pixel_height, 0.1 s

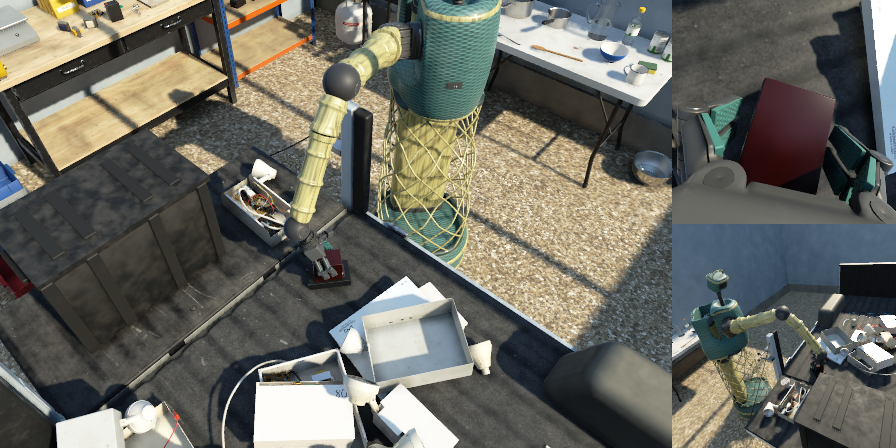R -48 1504 1108, 43 90 5, 13 -1 -99, 105. Camera 1597, -1 76 65, 100 1 0

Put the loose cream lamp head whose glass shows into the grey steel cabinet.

R327259113500500500500
